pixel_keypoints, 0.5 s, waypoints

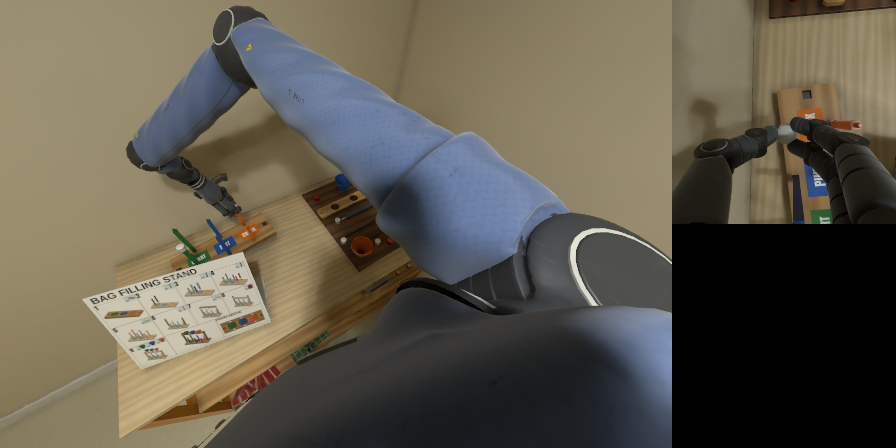R -430 -75 937, 25 38 89, 46 76 -45, 12, tips 0 -18 175, 15 17 177, -15 15 176. Base. Head -31 53. Camera 867, 0 -60 -80

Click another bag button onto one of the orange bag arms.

R376450501396467504398478497t500497500i500503501m500503500 B500500500
